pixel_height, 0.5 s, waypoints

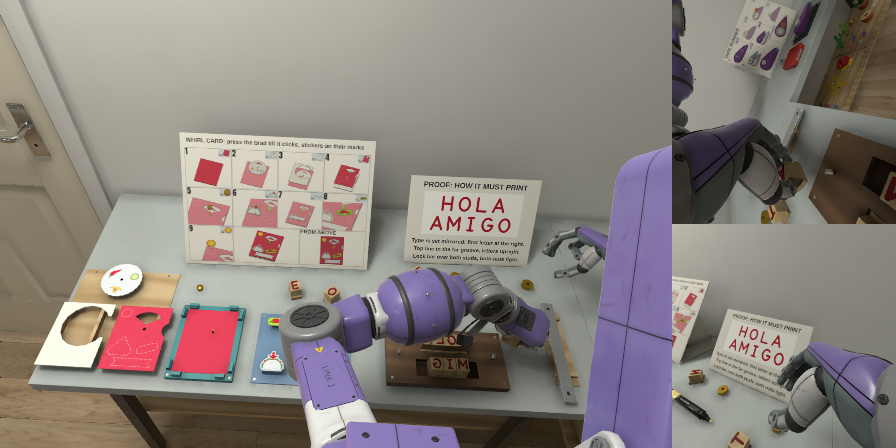R 495 762 600, -48 87 8, -10 -14 99, 36, tips 15 21 125, 24 72 125, 6 72 125, -10 41 66. L 392 820 461, 17 90 41, -92 -1 39, 21, tips 15 -28 124, 24 -64 126, 6 -65 125, -10 -42 57. Base. Camera 894, 3 74 67, 100 -5 0

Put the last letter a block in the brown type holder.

R555261132500500500501t500499500m500500500r500500500 L492348080499592499485t501489497i499507498m500505498r499499499
